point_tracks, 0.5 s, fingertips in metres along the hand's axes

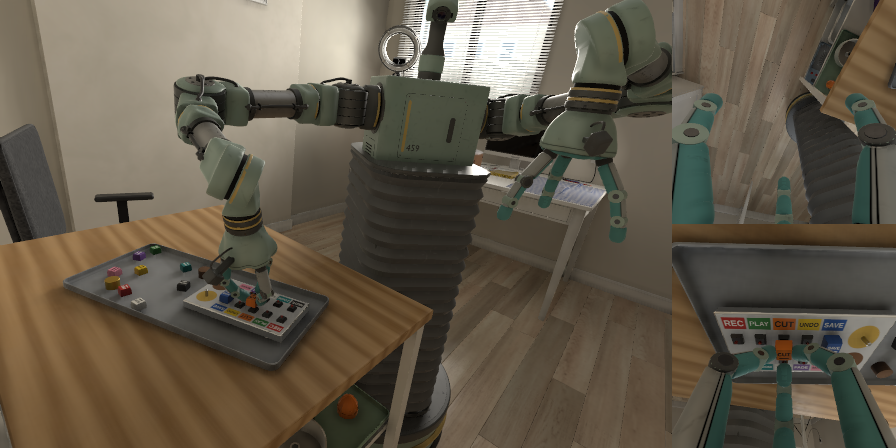R -148 127 649, -1 83 56, -62 -44 65, 16, tips 0 -18 146, 16 9 146, -10 6 144. L 331 -15 537, -10 93 36, -98 -4 -18, 142, tips 0 82 147, 71 -41 147, -71 -41 147. Base. Camera 419, 10 -93 -35
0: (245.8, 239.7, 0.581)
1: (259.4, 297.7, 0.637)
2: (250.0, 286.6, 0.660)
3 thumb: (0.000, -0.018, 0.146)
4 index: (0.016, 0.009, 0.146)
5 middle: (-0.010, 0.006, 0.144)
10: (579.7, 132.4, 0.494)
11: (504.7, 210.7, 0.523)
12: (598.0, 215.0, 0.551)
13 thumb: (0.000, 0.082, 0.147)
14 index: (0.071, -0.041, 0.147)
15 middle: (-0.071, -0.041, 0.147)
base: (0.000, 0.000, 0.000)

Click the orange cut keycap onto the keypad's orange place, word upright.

0: (245.5, 245.9, 0.585)
1: (259.0, 303.1, 0.640)
2: (249.9, 291.9, 0.664)
4 index: (0.016, 0.008, 0.146)
5 middle: (-0.011, 0.006, 0.145)
10: (579.6, 132.4, 0.494)
11: (504.6, 210.7, 0.523)
12: (597.9, 214.9, 0.551)
